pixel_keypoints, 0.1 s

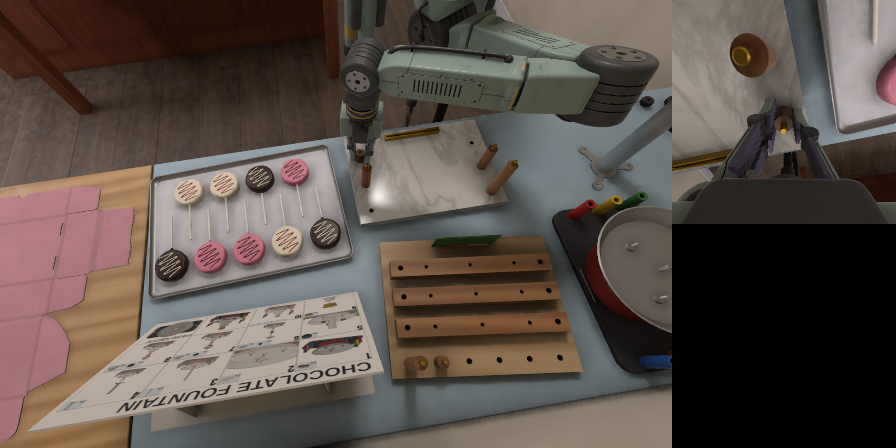R 58 -166 779, 4 41 91, -99 -8 8, 20. Base. Camera 694, -4 -40 -92

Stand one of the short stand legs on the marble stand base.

R524343501534397500512394502 B500500500
